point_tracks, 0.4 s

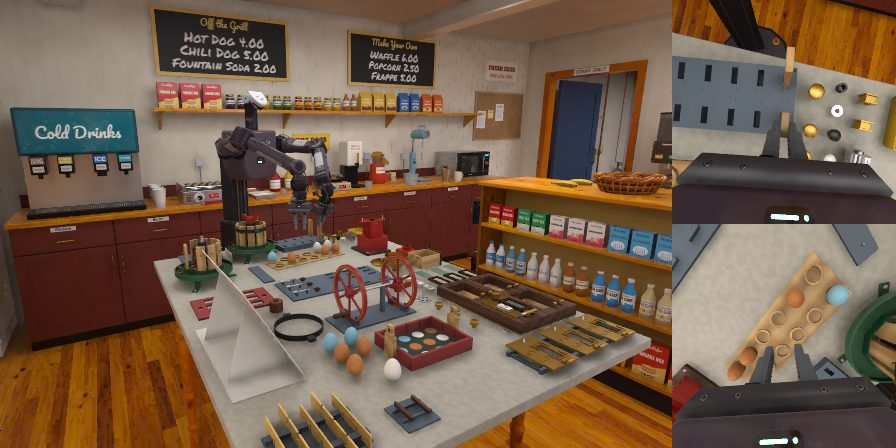R -172 14 1989, 1 97 22, -99 -2 13, 29. L -89 -3 2288, -21 85 49, 80 -14 59, 10. Base. Camera 621, -1 -98 -22
0: (298.5, 201.4, 1.963)
1: (304.3, 226.1, 1.986)
2: (294.4, 225.9, 1.993)
10: (323.3, 203.6, 2.229)
11: (321.2, 222.0, 2.296)
12: (316.8, 222.8, 2.279)
base: (0.000, 0.000, 0.000)

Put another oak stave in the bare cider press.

0: (298.6, 201.4, 1.963)
1: (304.3, 226.1, 1.986)
2: (294.4, 225.9, 1.993)
10: (323.2, 203.9, 2.230)
11: (322.5, 222.0, 2.303)
12: (315.3, 223.3, 2.275)
